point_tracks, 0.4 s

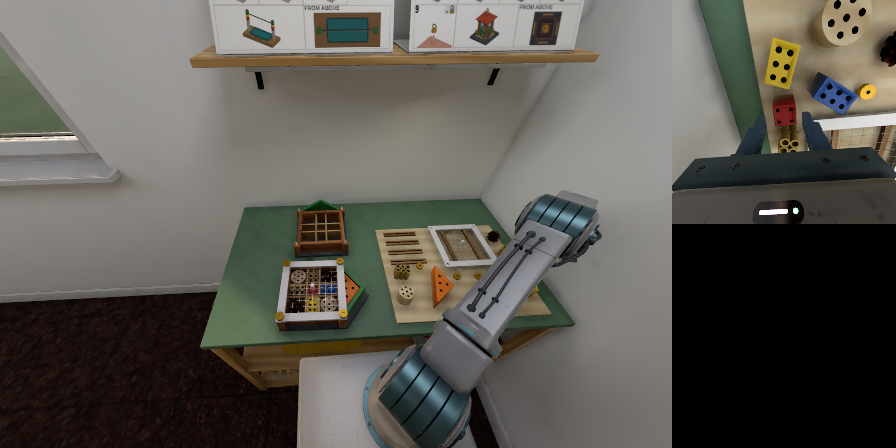R 667 133 826, 0 69 73, -100 3 -3, 47. Base. Camera 772, 0 -70 -72
0: (545.7, 238.9, 0.739)
1: (532.7, 260.2, 0.827)
2: (514.2, 260.9, 0.825)
base: (0.000, 0.000, 0.000)

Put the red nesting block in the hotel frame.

0: (540.5, 243.2, 0.757)
1: (528.2, 263.5, 0.845)
2: (510.2, 264.4, 0.843)
